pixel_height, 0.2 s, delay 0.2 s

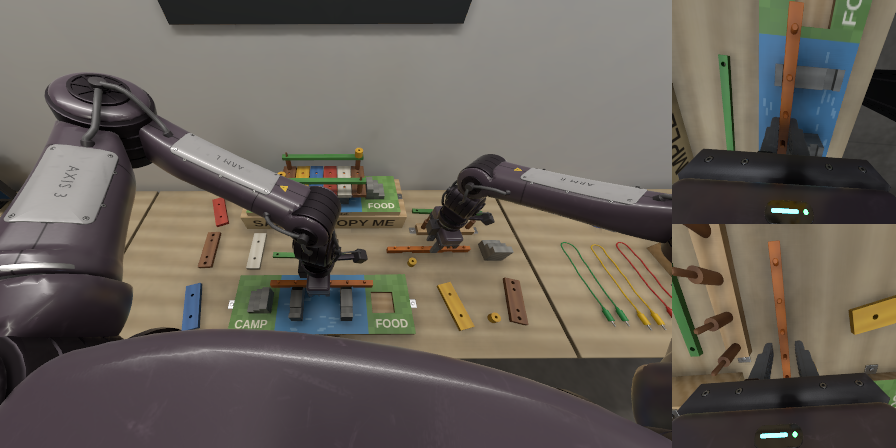R 297 609 332, 0 100 0, 1 0 -100, 31. L -37 564 194, 0 100 1, 0 1 -100, 13. Base. Head 8 56. Camera 659, 0 83 56, 100 0 0

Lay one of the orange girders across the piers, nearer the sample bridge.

R431243050500500500500 L321281094500500500488 B500500500
